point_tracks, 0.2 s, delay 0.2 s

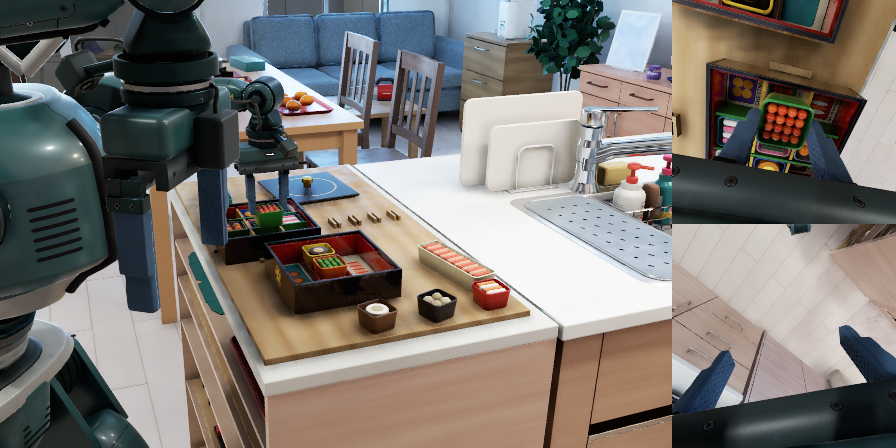R -116 26 563, 0 93 37, 25 -35 90, 110. L -128 -35 1406, 0 93 38, -94 13 -32, 48. Base. Camera 590, 0 -93 -37
0: (168.5, 99.3, 0.519)
1: (138.6, 295.9, 0.504)
2: (215.4, 226.7, 0.621)
10: (264.5, 142.7, 1.361)
11: (249.1, 206.8, 1.395)
12: (284.4, 202.4, 1.417)
base: (0.000, 0.000, 0.000)

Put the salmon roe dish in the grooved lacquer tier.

10: (265.6, 161.9, 1.375)
11: (253.3, 224.4, 1.411)
12: (281.2, 220.9, 1.428)
